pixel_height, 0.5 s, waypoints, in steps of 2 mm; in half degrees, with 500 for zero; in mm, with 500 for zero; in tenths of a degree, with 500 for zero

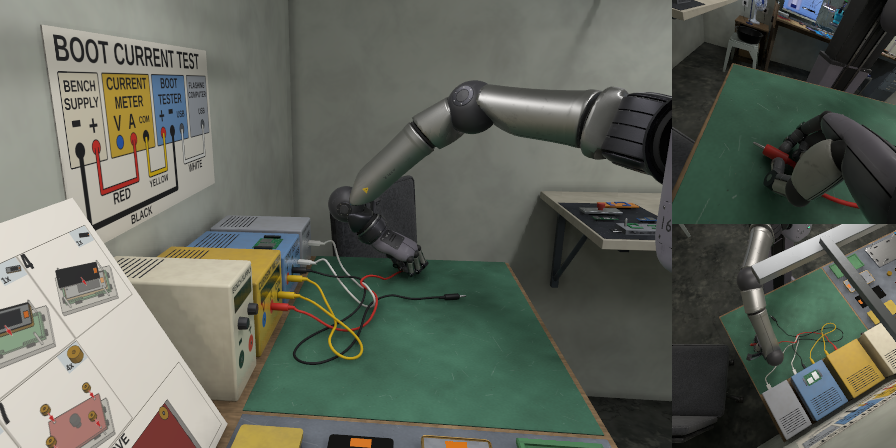R 153 377 1008, 28 88 39, 81 0 -58, 1, tips 15 28 90, 16 46 91, 6 37 60, -8 34 53. Base. Camera 1200, 0 26 96, 100 1 0

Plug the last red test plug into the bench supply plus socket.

R403249444492459501499t501510496i501491496m500500495r500500496 B500500500
